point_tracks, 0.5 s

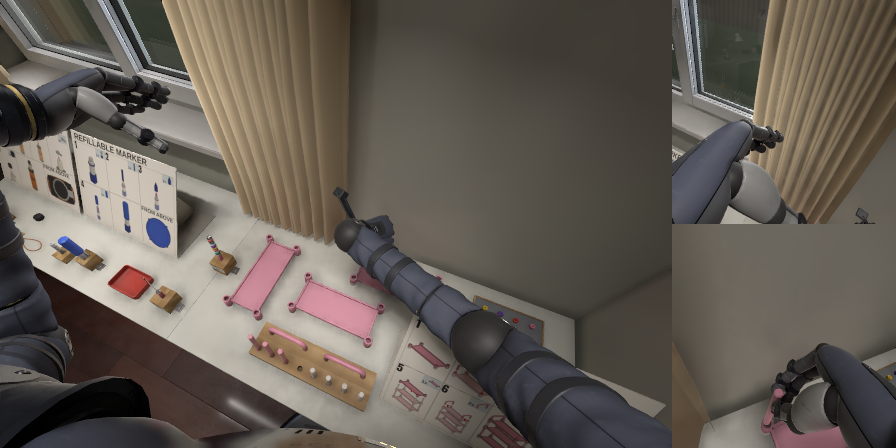R 94 21 849, -15 22 96, 92 -31 22, 1, tips 15 39 124, 24 58 126, 6 50 123, -10 43 56, -22 41 51. L -261 -158 448, 72 17 68, 26 84 -48, 96, tips 15 12 123, 21 -106 124, 4 -106 125, -13 -107 122, -28 -104 102. Base. Camera 847, 0 -60 -80
0: (381.2, 220.7, 0.734)
1: (365.1, 231.6, 0.847)
2: (371.7, 229.2, 0.852)
3: (0.015, 0.039, 0.124)
4: (0.024, 0.058, 0.126)
5: (0.006, 0.050, 0.123)
6: (-0.010, 0.043, 0.056)
7: (-0.022, 0.041, 0.051)
10: (48.9, 76.4, 0.367)
11: (158.1, 144.1, 0.420)
12: (159.7, 91.8, 0.476)
13: (0.015, 0.012, 0.123)
14: (0.021, -0.106, 0.124)
15: (0.004, -0.106, 0.125)
16: (-0.013, -0.107, 0.122)
17: (-0.028, -0.104, 0.102)
base: (0.000, 0.000, 0.000)

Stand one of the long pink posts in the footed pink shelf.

0: (380.2, 219.6, 0.737)
1: (364.7, 232.1, 0.849)
2: (371.3, 229.7, 0.854)
3: (0.017, 0.050, 0.120)
4: (0.022, 0.048, 0.123)
5: (0.006, 0.053, 0.125)
6: (-0.011, 0.043, 0.056)
7: (-0.021, 0.041, 0.051)
10: (48.8, 76.3, 0.367)
11: (158.1, 144.2, 0.420)
12: (159.7, 91.7, 0.476)
